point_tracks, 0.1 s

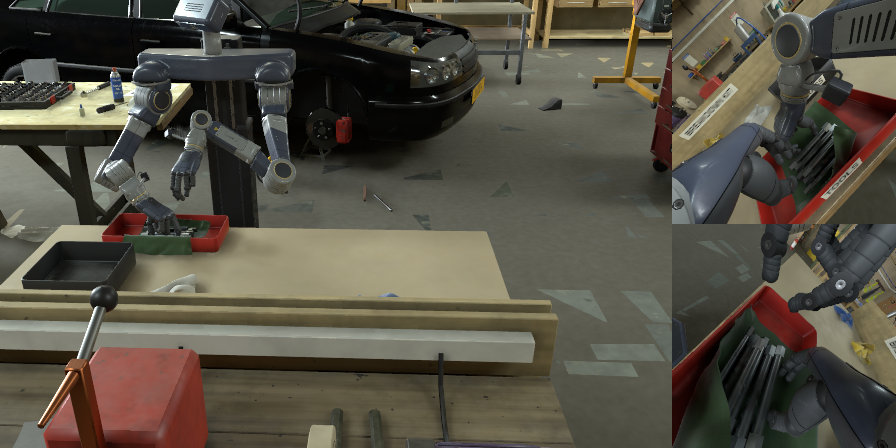R -531 45 2035, 0 94 34, 99 6 -16, 50, tips 14 14 124, 24 79 126, 6 80 125, -10 40 67, -22 39 60. L -480 -92 2071, -1 94 35, 29 -33 90, 23, tips 15 -28 124, 24 -65 125, 6 -65 125, -10 -40 66, -21 -39 59. Base. Camera 1744, -1 -90 -43
0: (159.7, 200.8, 1.994)
1: (152.5, 237.0, 2.040)
2: (173.9, 238.5, 2.029)
3: (0.014, 0.014, 0.124)
4: (0.024, 0.079, 0.126)
5: (0.006, 0.080, 0.125)
6: (-0.010, 0.040, 0.067)
7: (-0.022, 0.039, 0.060)
10: (179.6, 156.6, 2.029)
11: (185.6, 191.8, 2.090)
12: (178.9, 195.7, 2.052)
13: (0.015, -0.028, 0.124)
14: (0.024, -0.065, 0.125)
15: (0.006, -0.065, 0.125)
16: (-0.010, -0.040, 0.066)
17: (-0.021, -0.039, 0.059)
base: (0.000, 0.000, 0.000)

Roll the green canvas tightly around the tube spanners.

0: (160.5, 200.4, 2.000)
1: (153.2, 236.5, 2.047)
2: (174.7, 237.9, 2.036)
3: (0.016, 0.013, 0.124)
6: (-0.010, 0.040, 0.066)
7: (-0.021, 0.039, 0.060)
10: (179.6, 156.6, 2.029)
11: (185.6, 191.8, 2.090)
12: (178.8, 195.7, 2.051)
17: (-0.021, -0.040, 0.058)
